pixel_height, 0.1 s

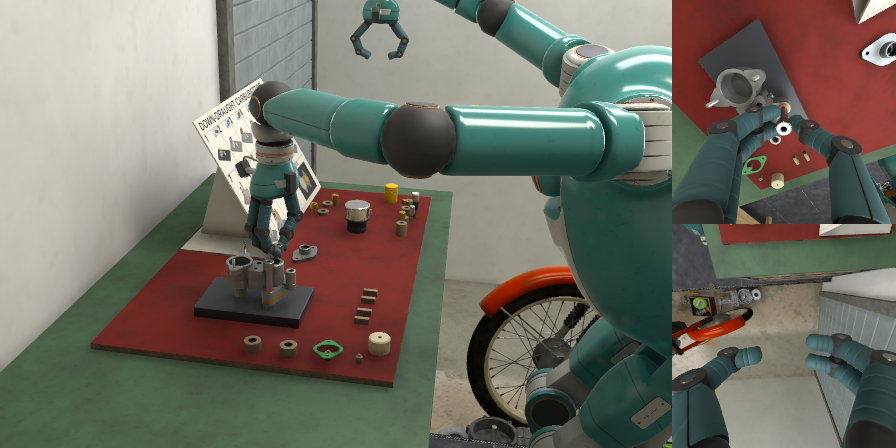R 112 312 1798, -1 100 0, -98 -1 18, 42, tips 0 -30 129, 12 29 130, -12 29 130. L -89 495 1087, 0 100 0, 67 0 74, 8, tips 0 13 145, 12 -12 146, -12 -11 146. Base. Camera 610, 1 39 92, 100 -2 0

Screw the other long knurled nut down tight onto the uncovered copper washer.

R378058297500500500499t500500500i500500500m500500500 L277243115500558500499t500499500i500501500m500501500
